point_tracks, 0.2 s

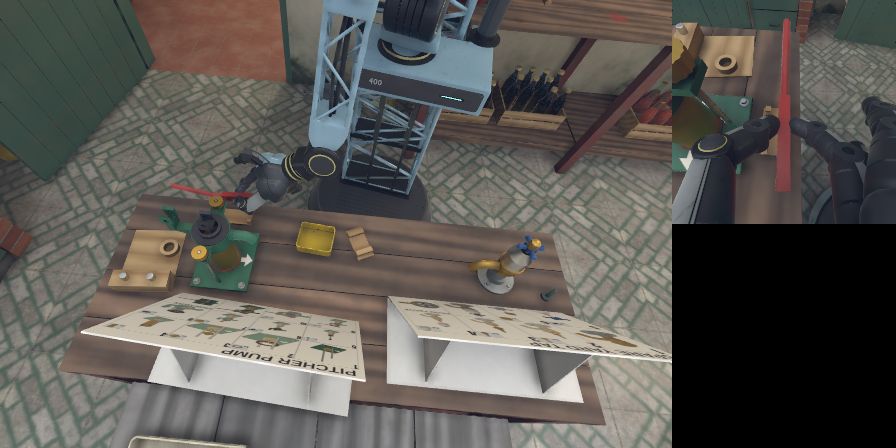R -239 -74 834, -79 26 56, 8 -85 52, 7, tips 0 -16 175, 30 96 176, 0 14 178, -30 95 176. Base. Camera 780, 5 -51 -86
0: (272.5, 177.4, 0.768)
1: (238.5, 198.0, 0.827)
2: (241.0, 189.3, 0.841)
3: (0.000, -0.016, 0.175)
4: (0.030, 0.096, 0.176)
5: (0.000, 0.014, 0.178)
6: (-0.030, 0.095, 0.176)
base: (0.000, 0.000, 0.000)

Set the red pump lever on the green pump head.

0: (283.4, 160.8, 0.737)
1: (247.5, 181.7, 0.798)
2: (249.3, 175.2, 0.809)
3: (0.000, 0.008, 0.163)
5: (0.000, -0.025, 0.155)
6: (-0.030, 0.096, 0.176)
